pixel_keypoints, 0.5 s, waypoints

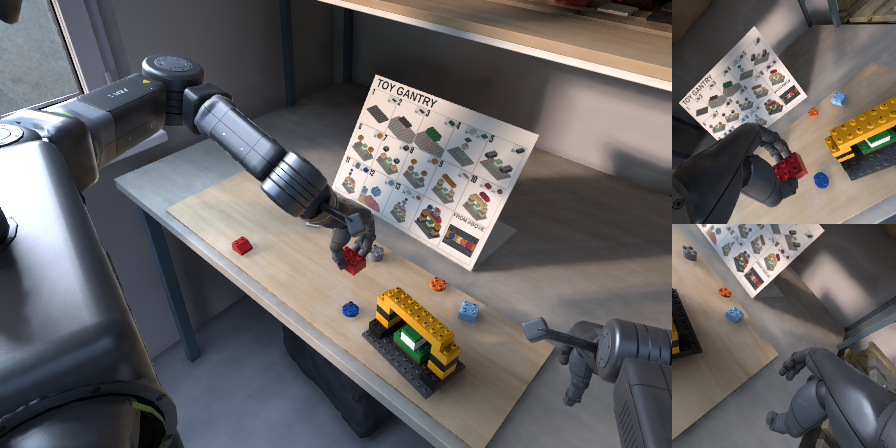R 346 227 698, 0 78 63, 38 -58 72, 54, tips 14 12 124, 23 80 125, 6 81 125, -10 40 66, -21 39 59. L 26 56 824, 0 78 63, -70 45 -55, 26, tips 15 -25 124, 24 -66 125, 6 -66 125, -10 -43 56, -22 -42 51. Base. Camera 705, 0 -78 -63

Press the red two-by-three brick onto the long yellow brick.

R760649499731756502732700497t500500500i500500500m500500500r500500500l500500500 L581499388566594404580580394t502476493i498513496m500512495r500500500l500500500 B500500500
